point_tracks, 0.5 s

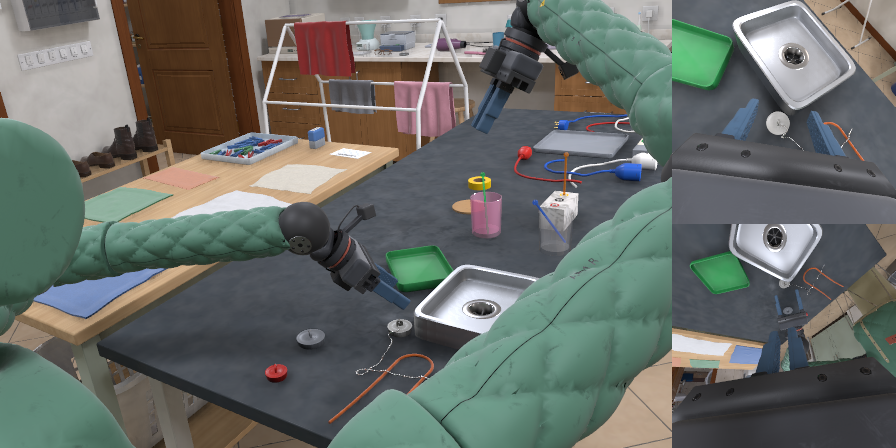R 240 -165 1064, -41 87 29, 14 37 -92, 13. L 105 118 1146, 76 53 37, 18 37 -91, 69. Camera 646, -10 -92 -39
0: (517.1, 53.6, 1.030)
1: (477.8, 120.3, 1.079)
2: (484.8, 124.8, 1.049)
10: (343.0, 254.9, 1.102)
11: (401.4, 301.9, 1.106)
12: (387.9, 278.6, 1.187)

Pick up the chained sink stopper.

0: (516.8, 52.9, 1.029)
1: (477.6, 119.6, 1.078)
2: (484.6, 124.1, 1.049)
10: (343.7, 262.9, 1.107)
11: (401.9, 309.7, 1.111)
12: (388.5, 286.0, 1.192)
